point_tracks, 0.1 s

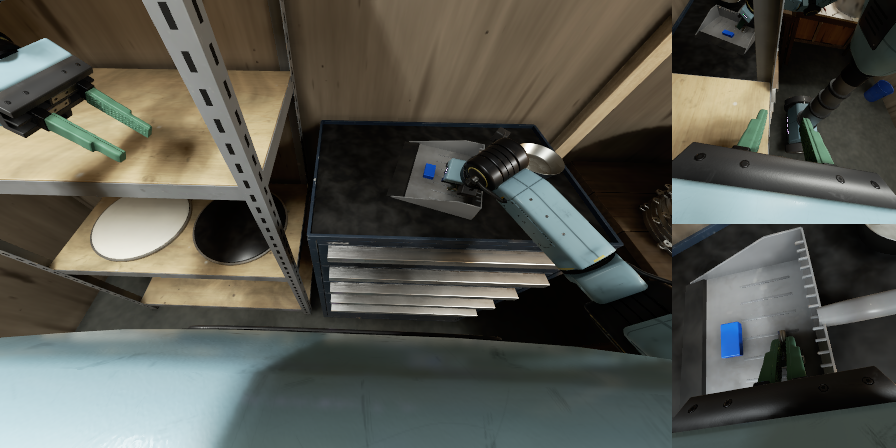R 324 -111 610, 21 -4 98, 95 26 -19, 8. L -292 -119 323, 75 48 44, -21 82 -54, 46. Camera 1339, 0 -55 -83
0: (474.9, 173.1, 0.492)
1: (451.9, 179.9, 0.612)
2: (462.7, 182.3, 0.607)
10: (8.6, 71.4, 0.269)
11: (109.8, 153.2, 0.305)
12: (142.4, 124.3, 0.341)

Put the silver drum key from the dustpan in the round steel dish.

0: (475.8, 171.7, 0.489)
1: (452.8, 178.9, 0.609)
2: (463.1, 181.2, 0.604)
